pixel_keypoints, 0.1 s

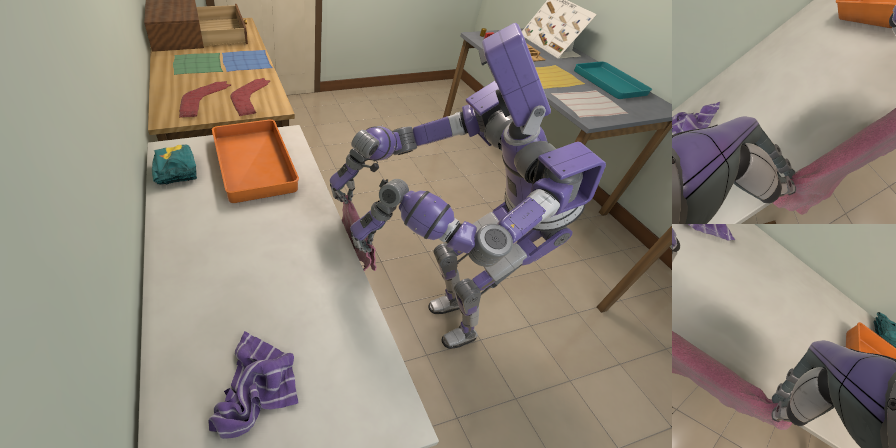R 36 -87 1410, 18 64 75, -94 33 -5, 0, tips 14 34 126, 22 49 125, 8 50 125, -13 47 122. L 95 61 1270, 18 64 75, 94 -33 5, 0, tips 15 -36 125, 21 -51 126, 2 -49 125, -12 -47 122. Base. Camera 1034, 5 -70 -71

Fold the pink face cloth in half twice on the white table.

R503425500511461500507462500t506541481i496478489m497489494r500501500 L524491500t504464483i497522489m502509495r500499500 B500500500
